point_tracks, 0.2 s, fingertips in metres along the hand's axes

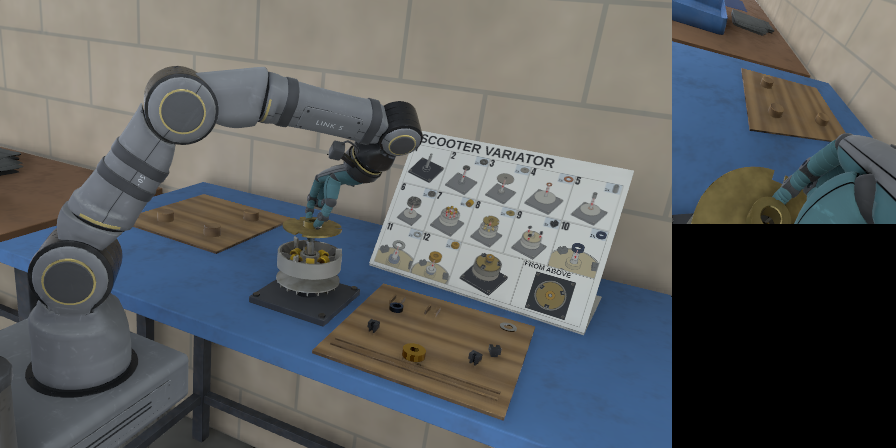R -37 -9 962, -39 91 16, -42 -33 85, 14, tips 13 21 104, 13 57 106, 5 38 53. Base. Camera 456, 9 -94 -32
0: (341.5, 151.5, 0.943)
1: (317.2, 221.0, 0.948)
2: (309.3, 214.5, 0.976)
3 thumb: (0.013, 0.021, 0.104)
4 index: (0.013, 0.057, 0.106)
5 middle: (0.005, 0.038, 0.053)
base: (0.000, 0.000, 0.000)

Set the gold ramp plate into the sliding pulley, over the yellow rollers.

0: (342.9, 154.7, 0.942)
1: (315.6, 222.3, 0.954)
2: (311.4, 218.3, 0.971)
3 thumb: (0.014, 0.036, 0.100)
4 index: (0.015, 0.042, 0.101)
